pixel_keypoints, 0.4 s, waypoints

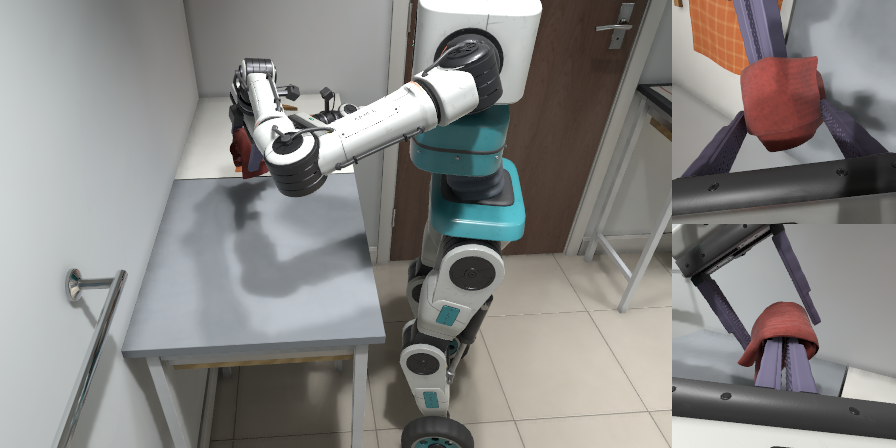R -189 -194 1292, -85 31 -43, -53 -42 74, 6. L -215 -180 1272, -24 43 87, 42 85 -30, 96. Base. Camera 1564, 0 -80 -60

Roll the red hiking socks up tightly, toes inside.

R465361500423380502420377497 L414343506418417505400358505 B500500500
